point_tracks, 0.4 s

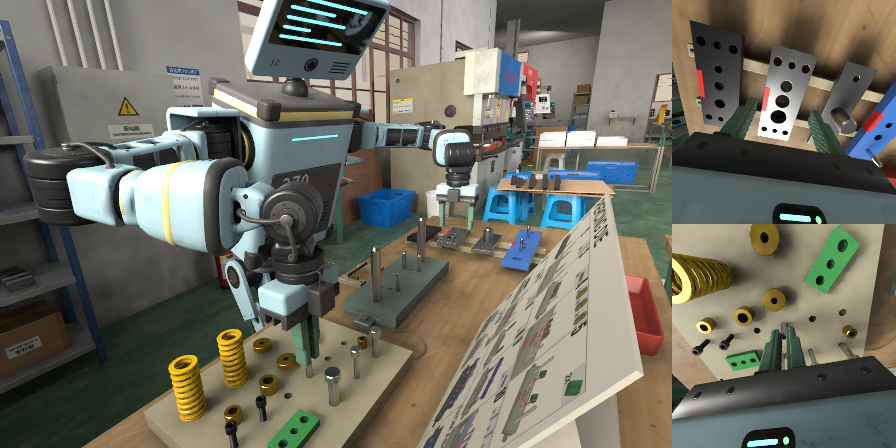R -41 184 484, 6 96 28, 59 -26 77, 8. L 365 0 1026, 6 96 28, 81 12 -57, 72. Base. Camera 377, -6 -96 -28
0: (299.1, 274.4, 0.451)
1: (300.0, 356.8, 0.473)
2: (313.0, 345.9, 0.495)
10: (456.6, 183.9, 0.992)
11: (470.8, 224.8, 1.000)
12: (440.0, 221.3, 1.052)
base: (0.000, 0.000, 0.000)

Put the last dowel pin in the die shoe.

0: (296.1, 238.6, 0.439)
1: (299.1, 323.4, 0.464)
2: (308.7, 316.4, 0.480)
